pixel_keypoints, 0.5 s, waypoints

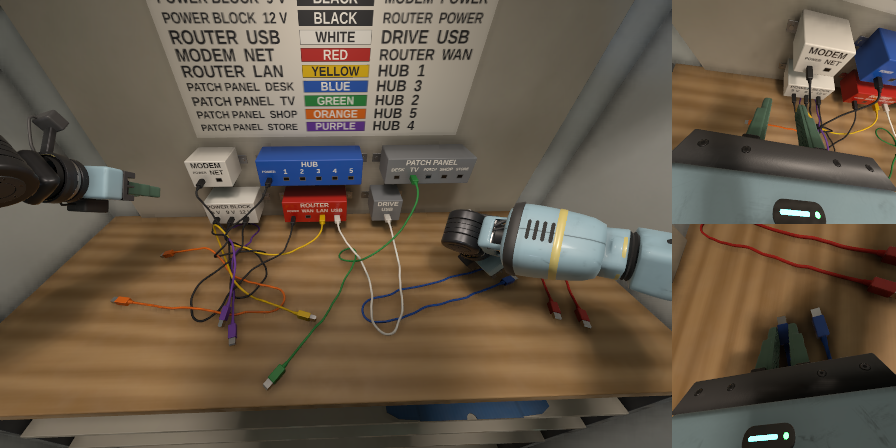R 390 100 601, 67 40 62, 30 62 -73, 14. L -381 -64 474, 8 -1 100, 100 5 -8, 34. Base. Head 0 40. Camera 479, 0 -77 -64

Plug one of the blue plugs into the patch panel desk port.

R638527480650549476656558492 L237434504322451502294449503 B500500500 E500498
